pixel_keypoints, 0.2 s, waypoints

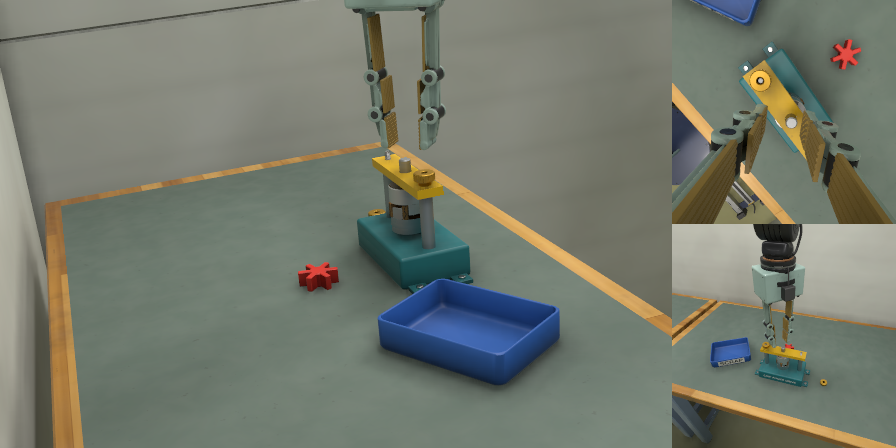R 95 -127 1207, 9 93 36, -90 -8 44, 42. Camera 510, -10 -93 -35

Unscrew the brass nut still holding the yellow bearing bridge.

R575231473600373467563365479
